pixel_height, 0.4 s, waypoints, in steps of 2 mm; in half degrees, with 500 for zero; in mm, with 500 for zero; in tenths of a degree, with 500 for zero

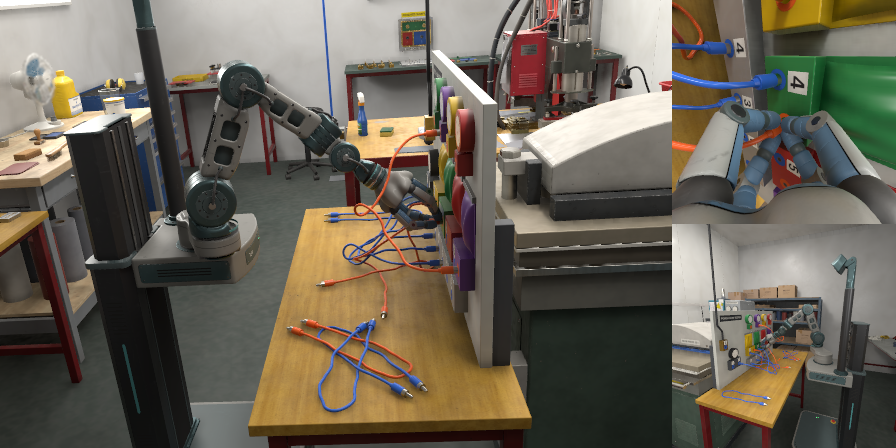R 197 534 1387, 79 62 -3, 40 -55 -73, 8, tips 0 -19 154, 8 0 157, 0 8 156, -19 0 156. Base. Camera 1522, -3 36 93, 100 7 0

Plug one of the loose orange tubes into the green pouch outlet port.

R440215494500501501492t500535474i450500442m500451443r551500450 B500500500
